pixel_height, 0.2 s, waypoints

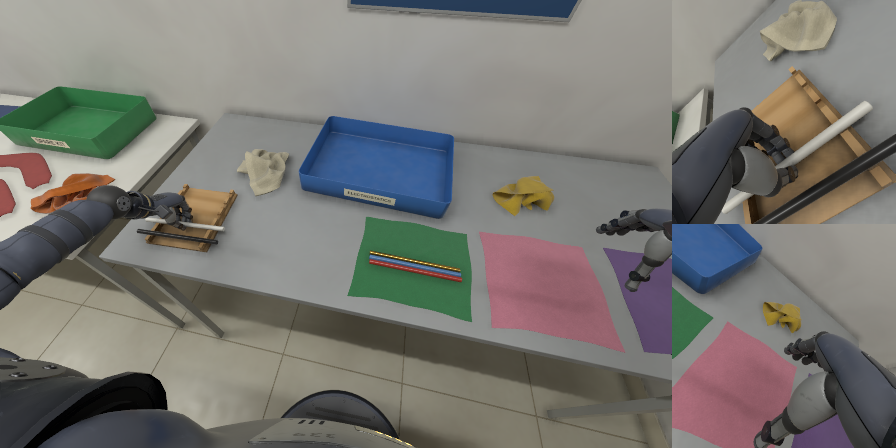R 505 416 254, 0 100 0, 22 0 98, 96, tips 15 -12 123, 21 106 124, 4 106 125, -13 107 122, -28 104 102. L -438 618 484, 0 100 0, -22 0 -98, 8, tips 15 -35 125, 21 -58 126, 4 -58 125, -12 -56 122, -28 -54 110. Base. Head 10 52. Camera 648, 0 79 61, 100 0 0

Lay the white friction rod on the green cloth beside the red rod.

R618254232 L180217055500500500492t502480493i499511496m500505498r500504498l500500500 B500500500 E500500
